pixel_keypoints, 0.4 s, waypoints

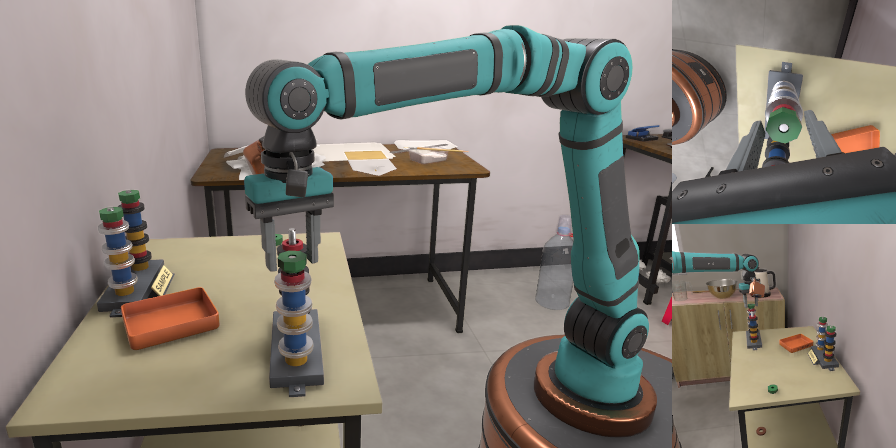R -62 47 718, 1 94 35, -91 16 -39, 51. Camera 489, -1 -94 -35

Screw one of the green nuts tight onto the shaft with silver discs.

R452426501459533526451565473
